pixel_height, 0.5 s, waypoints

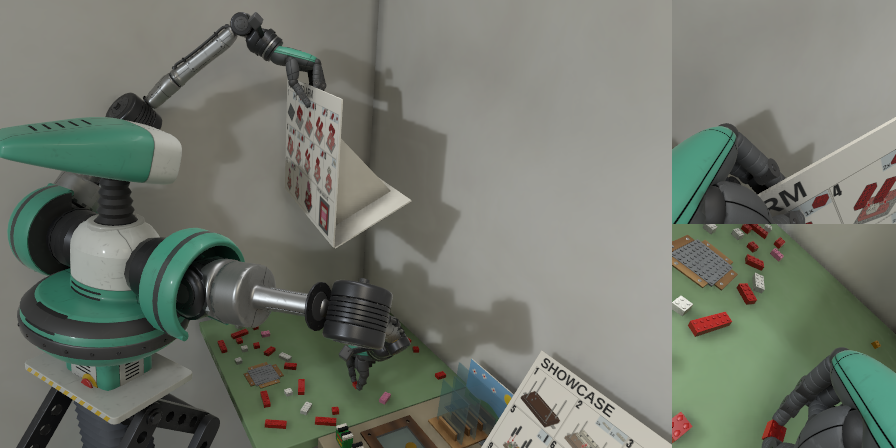R 77 831 1034, -1 100 3, -46 -3 89, 4, tips 16 33 124, 16 59 126, 6 45 63, -10 43 56, -22 41 51. L -45 203 1207, 28 92 -29, -95 22 -21, 0, tips 16 -35 124, 21 -48 125, 5 -46 123, -12 -44 121, -28 -49 109. Base. Camera 878, 1 38 92, 100 -3 0

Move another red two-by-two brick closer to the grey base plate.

R302395043500459501496t502513496i502489496m500500500r500501500l501499501 L312100675500500500500t503472488i497523487m500511492r500501499l500500500 B500500500
